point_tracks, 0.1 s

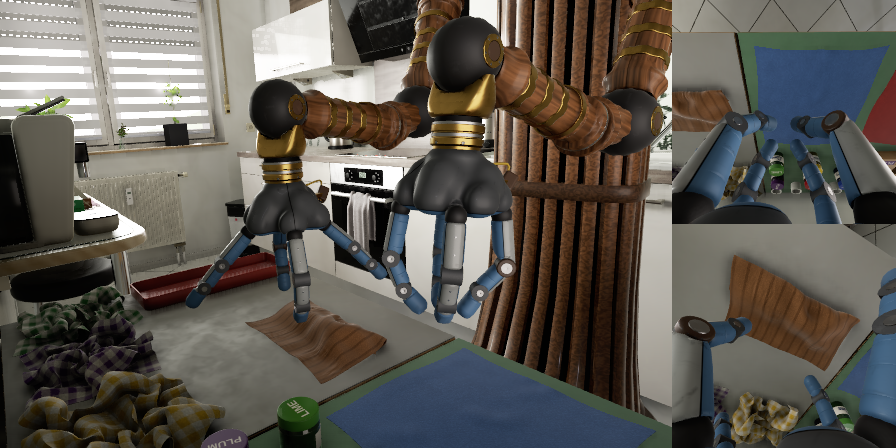R -68 112 711, 5 98 21, 28 19 -94, 113, tips 0 -73 179, 146 0 157, 0 60 179, -146 0 158. L 128 92 549, -5 99 14, 99 7 -14, 34, tips 0 27 179, 27 0 179, 0 -27 179, -26 0 179. Base. Camera 1100, -5 -97 -22
0: (285.4, 219.4, 0.686)
1: (283.9, 281.8, 0.774)
2: (300.2, 310.7, 0.648)
3: (0.000, -0.073, 0.179)
4: (0.146, 0.000, 0.157)
5: (0.000, 0.060, 0.179)
6: (-0.146, 0.000, 0.158)
10: (450.3, 200.2, 0.532)
11: (464.4, 302.1, 0.545)
12: (418.7, 297.7, 0.552)
13: (0.000, 0.027, 0.179)
14: (0.027, 0.000, 0.179)
15: (0.000, -0.027, 0.179)
16: (-0.026, 0.000, 0.179)
base: (0.000, 0.000, 0.000)

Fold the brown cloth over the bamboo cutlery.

0: (290.0, 216.4, 0.690)
1: (292.1, 279.6, 0.772)
2: (299.9, 305.6, 0.659)
3: (0.000, -0.062, 0.179)
4: (0.146, 0.000, 0.158)
5: (0.000, 0.055, 0.179)
6: (-0.145, 0.000, 0.158)
10: (450.2, 200.4, 0.532)
11: (464.4, 302.2, 0.545)
12: (418.4, 297.8, 0.552)
14: (0.028, 0.000, 0.179)
16: (-0.027, 0.000, 0.179)
